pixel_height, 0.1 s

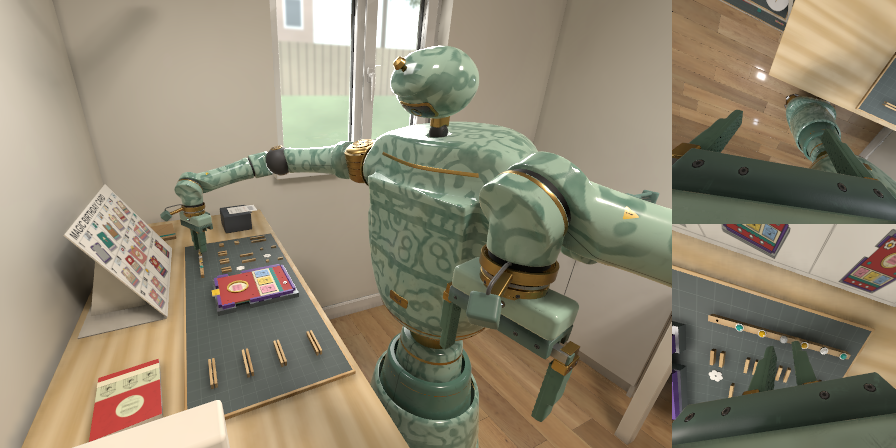R -450 495 967, 0 100 -1, -80 0 59, 23. L 186 305 288, 1 100 1, -55 0 83, 110. Base. Camera 555, 0 39 92, 100 -1 0

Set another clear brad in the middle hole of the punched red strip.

R199247057 L489367250
